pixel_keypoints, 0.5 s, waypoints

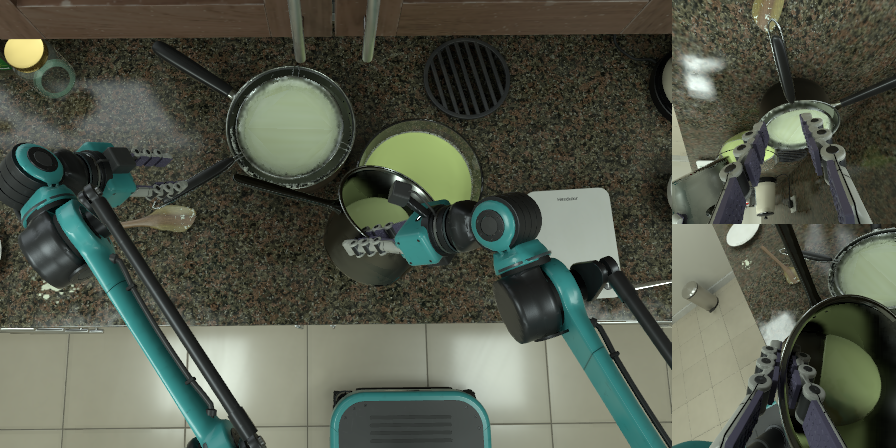R 34 28 933, -67 12 73, 54 -61 59, 8. L -270 -81 988, 42 -9 90, -52 -84 16, 40. Camera 2126, 0 -19 -98

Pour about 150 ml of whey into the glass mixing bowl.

R583512497520532500526520495 L275426500
